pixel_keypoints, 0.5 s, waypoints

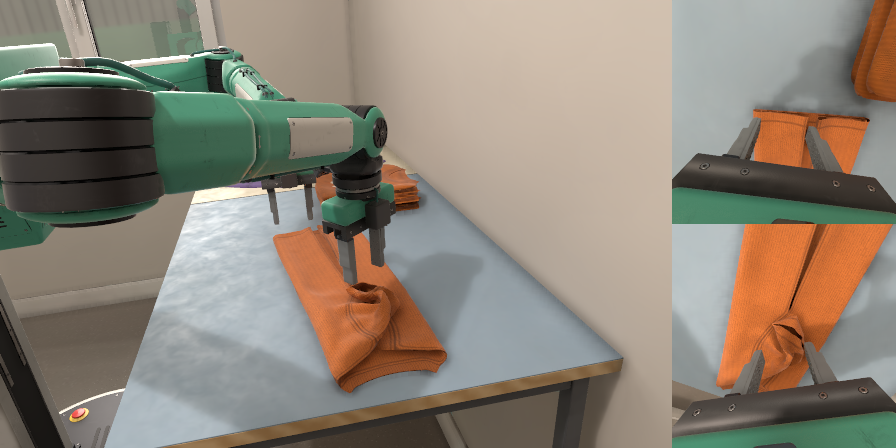R 43 65 719, 10 91 40, 69 -35 64, 54. L -92 -18 1002, 8 91 40, 98 -14 11, 61. Base. Camera 428, -9 -91 -40

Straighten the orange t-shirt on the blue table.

R510463527514587514519555534 L450405500
